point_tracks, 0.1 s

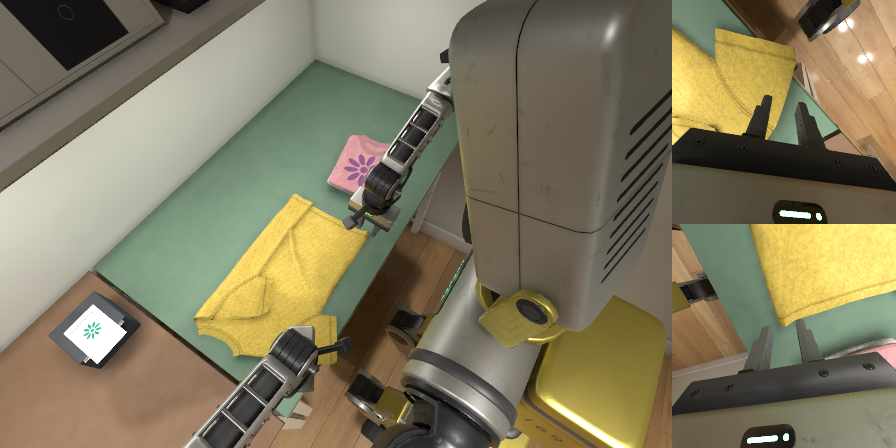R 82 9 881, -7 46 89, -83 -52 20, 32. L -63 289 718, 2 42 91, 0 91 -42, 32. Base. Camera 1595, -2 -51 -86
0: (374.6, 202.8, 0.775)
1: (375.2, 231.8, 0.876)
2: (358.3, 221.5, 0.886)
10: (298.7, 356.6, 0.609)
11: (304.9, 373.5, 0.708)
12: (305.7, 347.0, 0.729)
base: (0.000, 0.000, 0.000)

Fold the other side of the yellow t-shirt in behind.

0: (376.5, 204.5, 0.775)
1: (376.8, 233.0, 0.877)
2: (359.8, 222.6, 0.887)
10: (300.1, 358.3, 0.610)
11: (305.9, 374.8, 0.709)
12: (307.1, 348.2, 0.730)
